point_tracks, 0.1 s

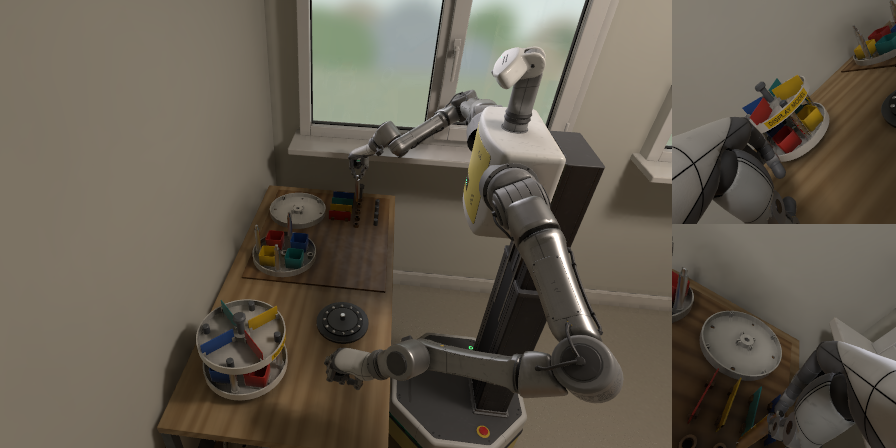R 89 -203 1868, -2 80 60, -94 -23 27, 0, tips 17 38 134, 17 60 136, 7 47 74, -11 43 66. L 15 389 1121, -22 74 64, 90 41 -17, 12, tips 16 -31 122, 18 -72 124, 7 -47 80, -11 -43 71. Base. Camera 1129, 2 -80 -59
0: (357.9, 148.5, 1.796)
1: (358.6, 174.9, 1.865)
2: (354.1, 173.9, 1.870)
3: (0.017, 0.038, 0.134)
4: (0.017, 0.060, 0.136)
5: (0.007, 0.047, 0.074)
6: (-0.011, 0.043, 0.066)
10: (352.6, 351.7, 1.044)
11: (346.8, 381.2, 1.118)
12: (335.2, 375.1, 1.124)
13: (0.016, -0.031, 0.122)
14: (0.018, -0.072, 0.124)
15: (0.007, -0.047, 0.080)
16: (-0.011, -0.043, 0.071)
base: (0.000, 0.000, 0.000)

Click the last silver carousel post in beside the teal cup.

0: (352.5, 151.2, 1.756)
1: (353.4, 178.0, 1.825)
2: (348.7, 177.1, 1.830)
3: (0.018, 0.054, 0.128)
4: (0.020, 0.044, 0.130)
5: (0.007, 0.047, 0.071)
6: (-0.011, 0.044, 0.063)
10: (352.4, 351.8, 1.044)
11: (346.5, 381.2, 1.118)
12: (335.1, 375.2, 1.124)
13: (0.016, -0.030, 0.122)
15: (0.006, -0.048, 0.080)
